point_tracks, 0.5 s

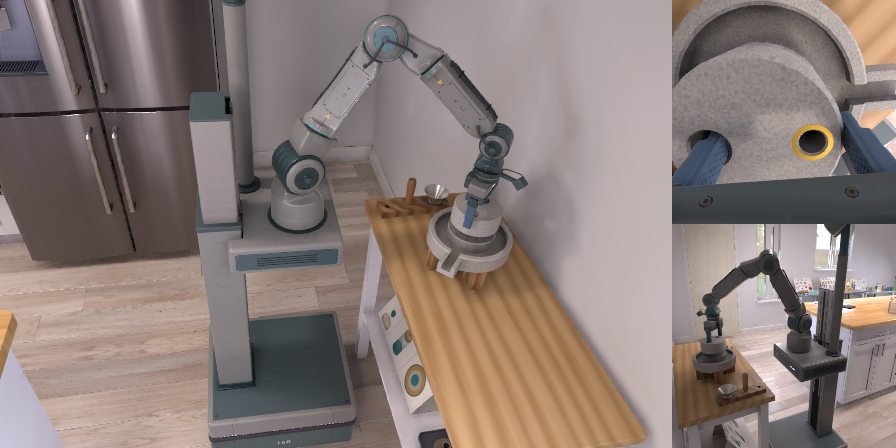R 366 -26 1416, -6 76 65, -55 52 -66, 86. Base. Camera 1077, 6 -76 -65
0: (484.8, 176.1, 1.338)
1: (481.2, 203.3, 1.451)
2: (466.0, 223.7, 1.381)
base: (0.000, 0.000, 0.000)

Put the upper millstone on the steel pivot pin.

0: (483.3, 178.8, 1.342)
1: (479.3, 206.3, 1.452)
2: (465.4, 225.0, 1.389)
